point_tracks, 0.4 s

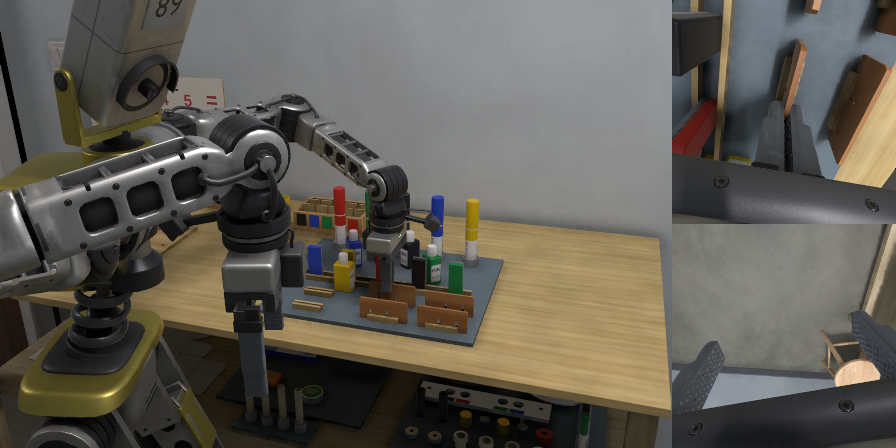R -72 127 734, 4 92 38, 6 -39 92, 110. L 100 119 1400, 3 92 38, -35 37 -86, 3. Base. Camera 1524, -4 -92 -38
0: (255.3, 240.1, 0.688)
1: (254.4, 385.4, 0.674)
2: (273.2, 315.4, 0.794)
10: (386.2, 227.1, 1.354)
11: (384.7, 286.6, 1.390)
12: (388.2, 281.4, 1.410)
base: (0.000, 0.000, 0.000)

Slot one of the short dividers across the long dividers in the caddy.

0: (255.1, 240.0, 0.688)
1: (254.3, 385.4, 0.674)
2: (273.0, 315.4, 0.794)
10: (383.1, 191.0, 1.339)
11: (381.9, 251.7, 1.377)
12: (386.0, 247.6, 1.394)
